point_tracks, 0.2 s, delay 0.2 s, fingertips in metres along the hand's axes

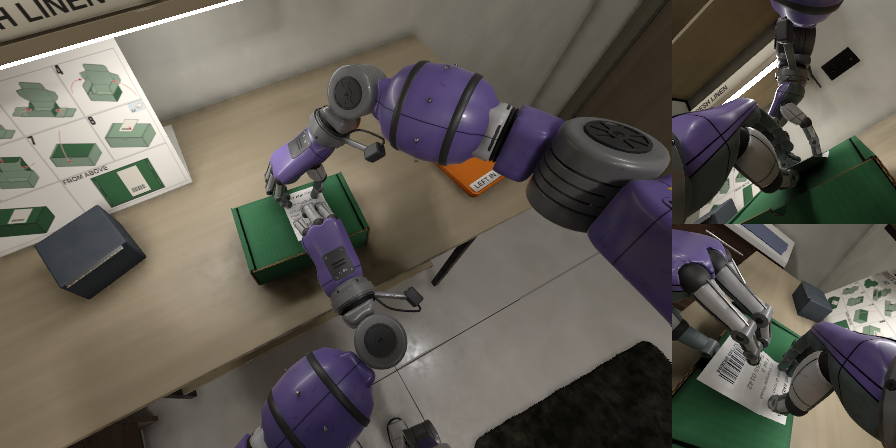R -64 -50 612, 0 47 88, -95 26 -14, 35, tips 15 22 125, 21 72 126, 5 72 126, -13 73 121. L -36 -5 565, -39 -36 85, 29 83 48, 24, tips 15 -24 124, 24 -63 125, 7 -63 125, -10 -41 65. Base. Camera 1500, -1 -47 -88
0: (292.5, 151.8, 0.506)
1: (314.5, 191.6, 0.616)
2: (284.9, 199.2, 0.608)
3 thumb: (0.015, 0.022, 0.125)
4 index: (0.021, 0.072, 0.126)
5 middle: (0.005, 0.072, 0.126)
6 ring: (-0.013, 0.073, 0.121)
10: (343.3, 250.6, 0.463)
11: (317.9, 231.0, 0.576)
12: (309.3, 209.0, 0.554)
13 thumb: (0.015, -0.024, 0.124)
14 index: (0.024, -0.063, 0.125)
15 middle: (0.007, -0.063, 0.125)
16 ring: (-0.010, -0.041, 0.065)
base: (0.000, 0.000, 0.000)

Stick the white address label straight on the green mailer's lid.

0: (293.5, 153.4, 0.510)
1: (314.4, 193.0, 0.619)
2: (286.5, 200.3, 0.612)
3 thumb: (0.014, 0.024, 0.124)
4 index: (0.021, 0.073, 0.125)
6 ring: (-0.013, 0.074, 0.121)
10: (353.9, 274.7, 0.441)
11: (325.2, 248.8, 0.553)
12: (317.1, 228.0, 0.533)
13 thumb: (0.015, -0.027, 0.124)
16 ring: (-0.010, -0.041, 0.066)
